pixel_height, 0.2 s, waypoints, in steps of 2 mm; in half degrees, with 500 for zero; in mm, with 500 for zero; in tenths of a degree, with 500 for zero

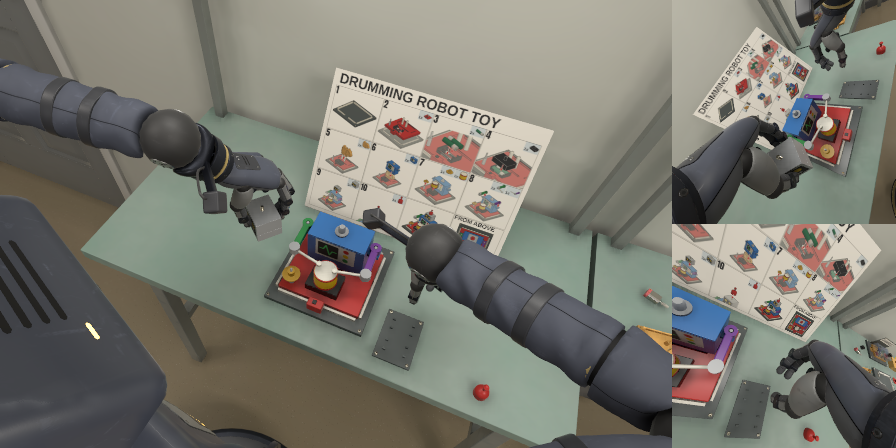R 178 675 368, -11 98 -14, 62 18 77, 27, tips 15 26 125, 23 68 126, 6 68 125, -10 40 66, -22 39 60. L -91 599 460, -1 100 -1, -88 -1 -47, 38, tips 15 -21 124, 24 -73 126, 7 -74 125, -10 -42 56, -22 -41 51. Base. Camera 1591, 4 80 60, 100 -5 0

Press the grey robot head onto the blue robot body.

R432302455502467498501t500500500i500501500m500500500r500500499l500500500 L293207499500470500485t502471492i498517496m499513496r501500500l500500500 B500500501
